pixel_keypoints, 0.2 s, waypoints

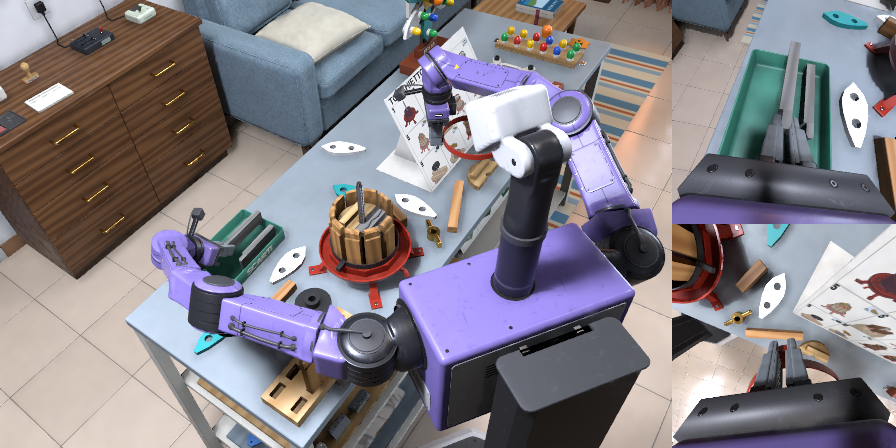R 251 -217 1518, 10 68 73, -1 -73 68, 11. L -282 64 1551, 47 2 88, 82 36 -44, 10. Base. Camera 1206, -10 -68 -73

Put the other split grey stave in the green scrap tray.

R599312499598375502597367497 L361547513396548513389543510 B500500500
